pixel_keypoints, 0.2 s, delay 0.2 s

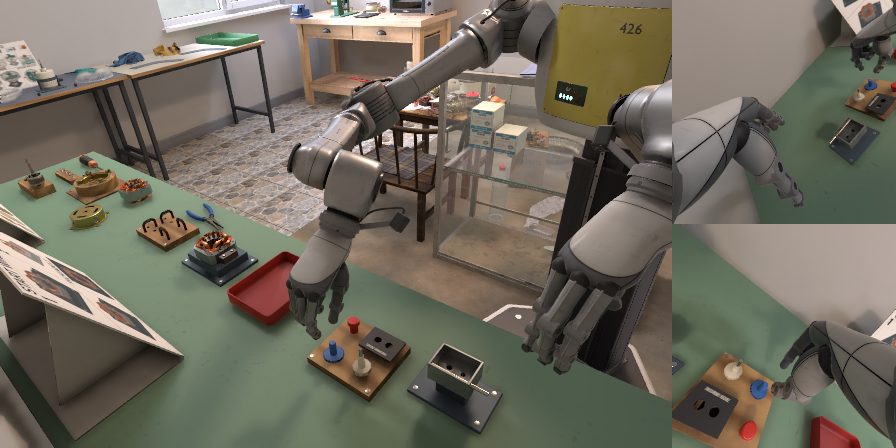R -18 159 684, 4 86 50, -64 41 -65, 13, tips 15 30 134, 16 71 135, 7 47 80, -11 44 72. L 260 104 470, 9 84 53, 84 -35 41, 104, tips 9 10 133, 25 -112 135, 6 -113 135, -11 -113 131. Camera 587, -8 -84 -53

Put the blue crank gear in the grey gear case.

R489584534500663529488678534t500500500i499500500m500500500r500500500 L763504500769606500700680500
